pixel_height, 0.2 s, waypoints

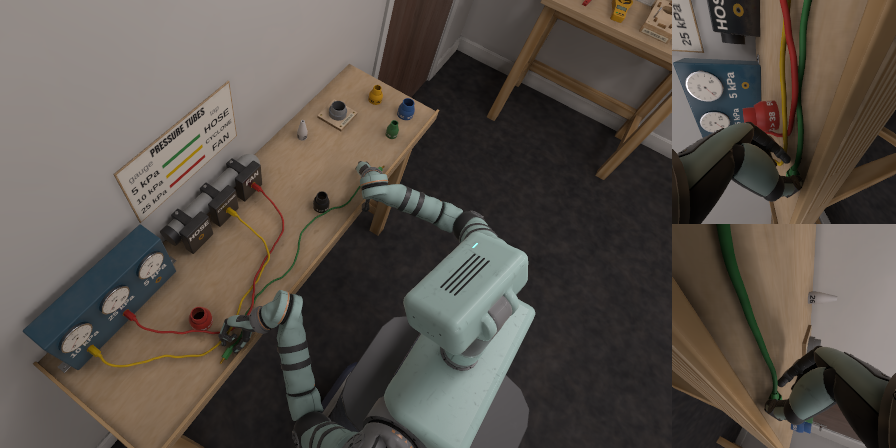R 225 1201 891, 53 71 46, -66 0 75, 11, tips 13 23 104, 13 56 105, 5 36 62. L -161 1201 329, -32 73 -60, 89 0 -46, 11, tips 13 -23 104, 13 -56 105, 5 -36 63. Base. Camera 1214, 8 86 50, 100 -9 0

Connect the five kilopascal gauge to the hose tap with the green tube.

R372172011500500500501t501500500i500501500m500500501 L229345010500500500501t500500500i500500500m500500500 B500500500
